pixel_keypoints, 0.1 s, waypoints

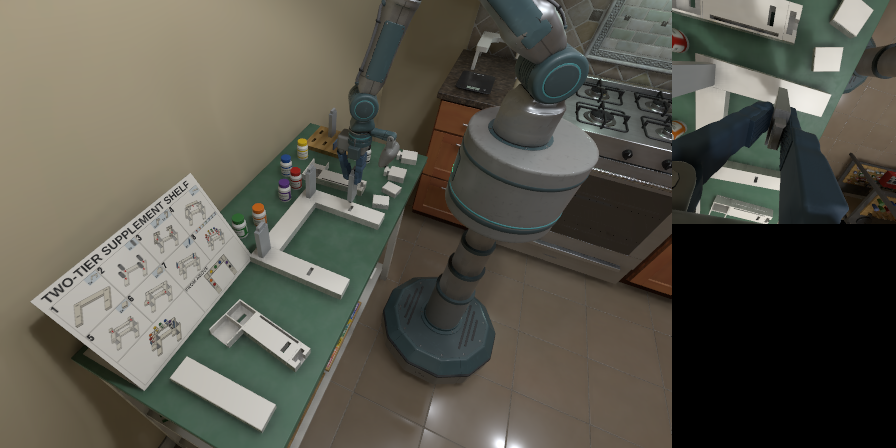R 61 -140 1087, -3 69 72, 90 33 -27, 15. Base. Camera 844, 4 -69 -72

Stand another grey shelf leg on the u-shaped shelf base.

R522388507516436504522438508 B500500500
